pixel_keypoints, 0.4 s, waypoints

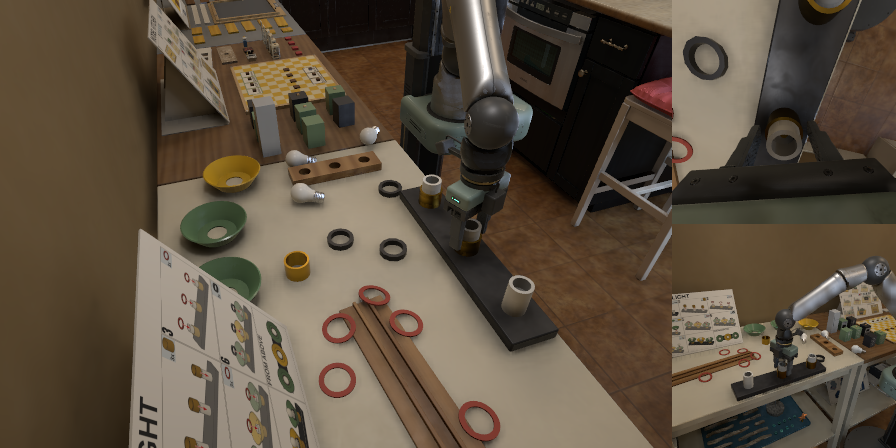R 243 19 805, 4 76 65, 79 -42 44, 60. Base. Camera 1424, -3 -76 -65

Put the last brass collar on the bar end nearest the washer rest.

R645415478618513480646485481
